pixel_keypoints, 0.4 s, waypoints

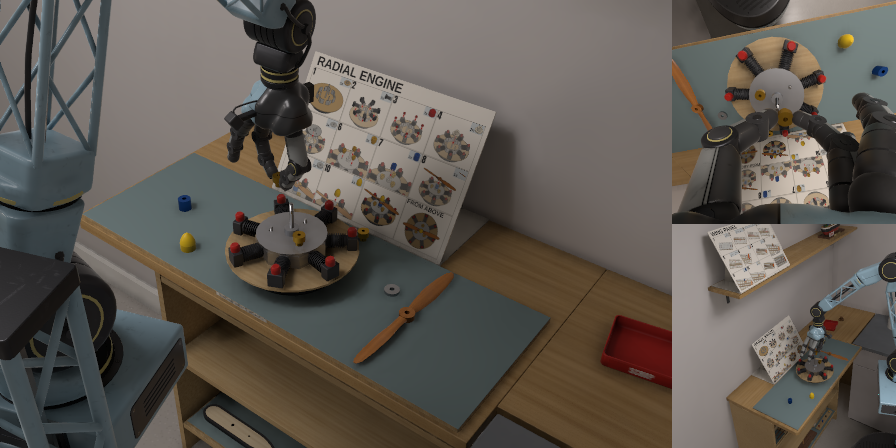R -96 -88 1357, -5 78 63, -63 -51 58, 17, tips 0 -19 176, 30 95 176, 0 20 178, -30 96 176. Base. Camera 1844, 1 -81 -59

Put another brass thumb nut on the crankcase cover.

R435389541438478542431468536t500511496i500500500m500482493r500500500 B500500500
